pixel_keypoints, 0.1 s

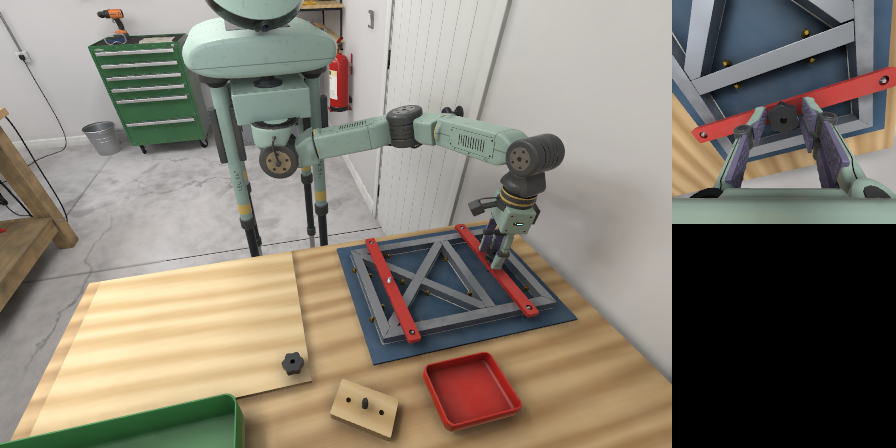R 361 67 728, 2 78 63, 10 -63 77, 44. Base. Camera 1428, -2 -78 -63

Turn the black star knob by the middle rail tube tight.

R673480500667557502646529498 B500500500
